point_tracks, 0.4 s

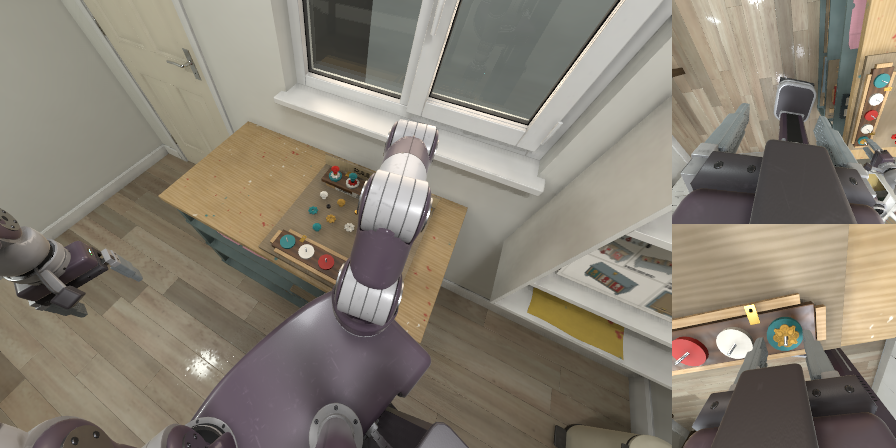R 112 186 839, 1 54 84, 87 42 -27, 52. L -451 132 500, 0 54 84, 73 -57 37, 94. Base. Head -43 57. Camera 887, 0 -54 -84
0: (373.2, 264.4, 0.738)
1: (359.1, 273.7, 0.849)
2: (378.8, 284.1, 0.830)
10: (48.9, 265.8, 0.399)
11: (136.2, 271.5, 0.521)
12: (74.7, 310.0, 0.479)
base: (0.000, 0.000, 0.000)
head: (-0.745, 1.001)

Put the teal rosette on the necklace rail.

0: (355.8, 237.3, 0.752)
1: (343.4, 251.2, 0.860)
2: (363.6, 258.3, 0.846)
10: (47.9, 266.4, 0.398)
11: (135.6, 271.9, 0.520)
12: (74.0, 310.5, 0.479)
